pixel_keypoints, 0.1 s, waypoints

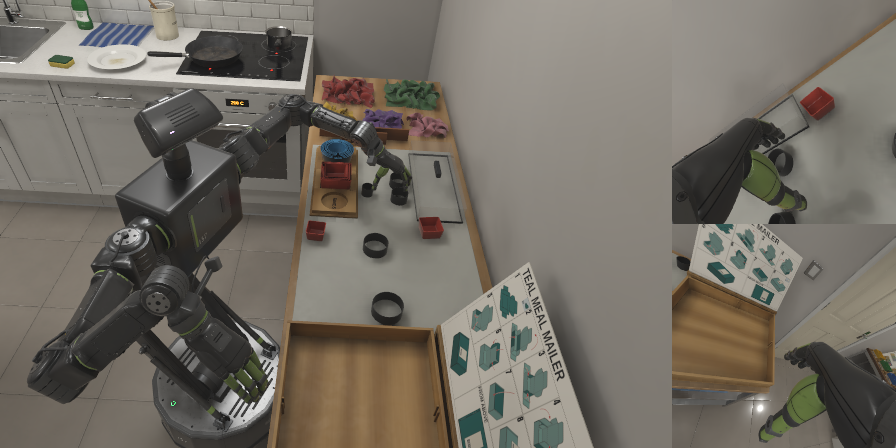R -187 274 906, -5 72 69, 90 33 -28, 96, tips 15 -12 123, 21 106 124, 4 106 125, -13 107 122, -28 104 102. L 180 -123 1623, -5 73 68, -100 0 -6, 89, tips 14 5 124, 21 -99 126, 4 -98 125, -12 -99 122, -28 -99 105. Base. Camera 1140, 5 -72 -69

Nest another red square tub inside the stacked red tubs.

R393663500374699500426737500 L585423473565468474594467475t500500500i500500500m500500500l501501500 B500499500
